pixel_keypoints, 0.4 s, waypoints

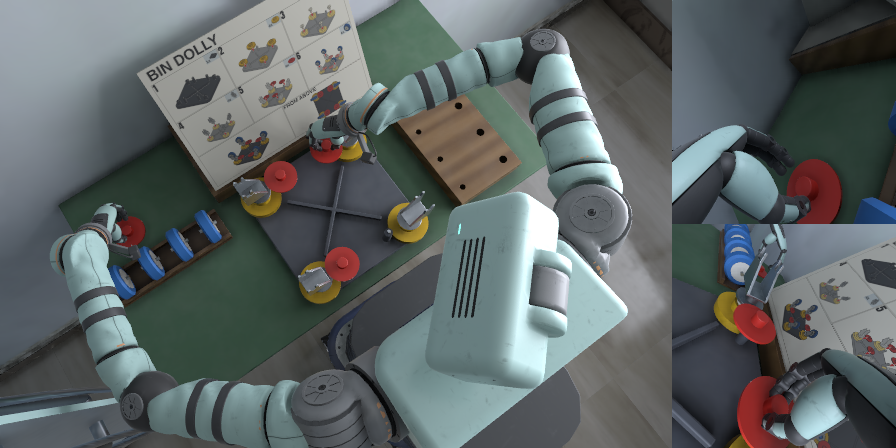R -22 -168 1089, 0 26 97, -98 -18 4, 15, tips 12 24 104, 20 51 105, 5 52 105. L -456 8 1081, 0 27 96, 21 94 -26, 32, tips 12 -17 104, 20 -61 105, 6 -62 105. Base. Camera 1089, 0 -26 -96

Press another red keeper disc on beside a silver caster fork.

R488343501493382501484380501t502519494i499492497m500492497 L262479502288520502286486502t500499500i500500500m500500500 B500500500
